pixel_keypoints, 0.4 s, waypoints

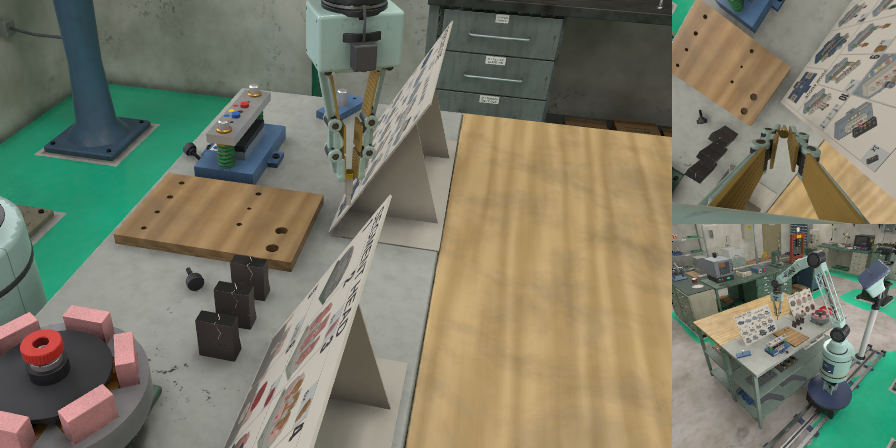R 20 -94 1029, -2 83 55, 97 -13 22, 17. Base. Camera 1515, 2 -83 -56

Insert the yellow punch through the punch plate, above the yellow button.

R465236588459341587470341580 B500500500
